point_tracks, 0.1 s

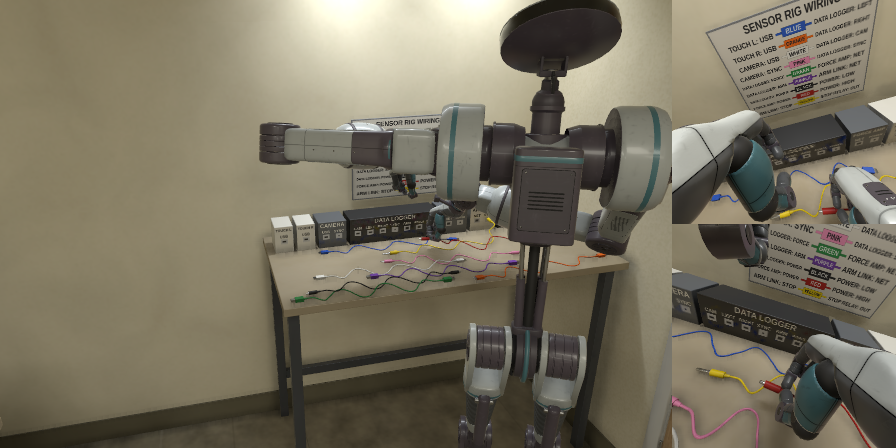R 351 58 1965, -25 92 31, -13 -35 93, 0, tips 24 47 133, 28 67 135, 9 56 79. L 257 -100 1917, 25 86 44, 40 32 -86, 11, tips 24 -36 134, 26 -81 135, 8 -54 93. Base. Camera 817, -2 -93 -36
0: (440.5, 208.5, 1.928)
1: (431.2, 239.8, 1.956)
2: (429.6, 237.8, 1.974)
3: (0.024, 0.047, 0.133)
4: (0.028, 0.067, 0.135)
5: (0.009, 0.056, 0.079)
10: (399.8, 164.9, 1.864)
11: (408.8, 196.5, 1.904)
12: (404.3, 194.0, 1.931)
13: (0.024, -0.036, 0.134)
14: (0.026, -0.081, 0.135)
15: (0.008, -0.054, 0.093)
base: (0.000, 0.000, 0.000)

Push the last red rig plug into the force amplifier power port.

0: (445.7, 203.4, 1.927)
1: (435.9, 234.3, 1.960)
2: (435.1, 232.3, 1.979)
3: (0.025, 0.055, 0.129)
4: (0.030, 0.059, 0.131)
10: (399.8, 164.9, 1.864)
11: (408.7, 196.5, 1.904)
12: (404.2, 194.1, 1.931)
13: (0.024, -0.035, 0.134)
